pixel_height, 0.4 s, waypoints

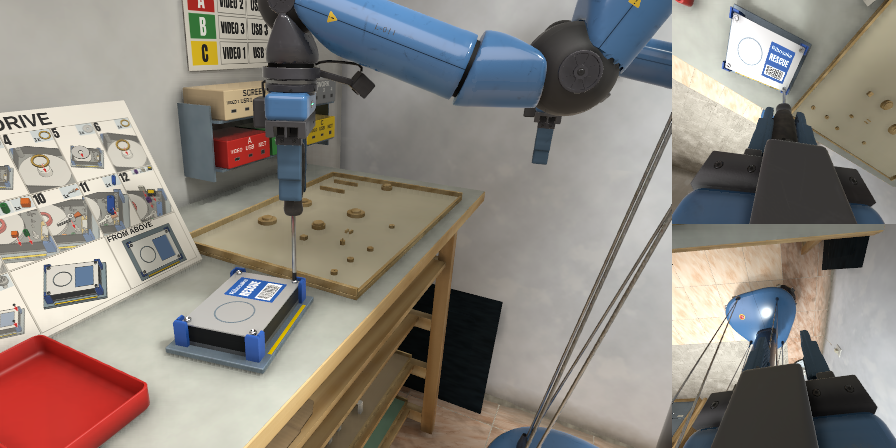R 432 210 967, -1 100 0, 39 0 92, 45. L -54 177 597, 0 100 0, 7 0 100, 30. Base. Camera 360, 1 36 93, 100 -2 0

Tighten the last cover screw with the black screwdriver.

R539155150 L292188180500608500470 B500500500
